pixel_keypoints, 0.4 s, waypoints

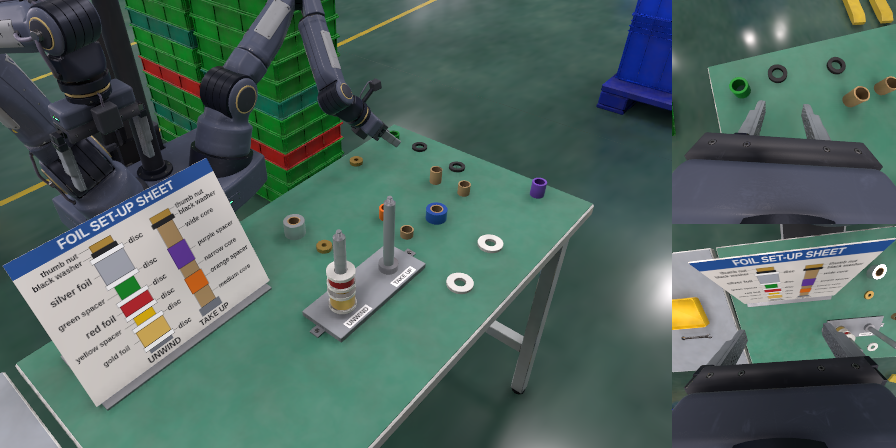R -348 -93 897, 4 77 64, 68 -49 54, 110. L 148 -239 1568, 67 33 66, 42 57 -71, 52. Base. Camera 1699, -4 -77 -64

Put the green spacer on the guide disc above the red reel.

R255307500241438500314385500 L529330550560361559542347553 B500500500
